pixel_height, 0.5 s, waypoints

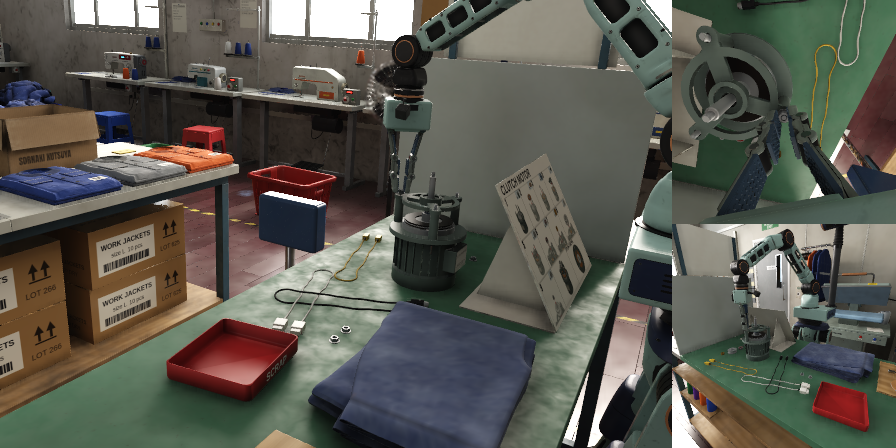R 160 308 1274, 0 100 0, -100 0 -2, 12. Base. Camera 520, 1 31 95, 100 -5 0

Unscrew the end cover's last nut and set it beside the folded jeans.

R401181215500584500516 B500500500
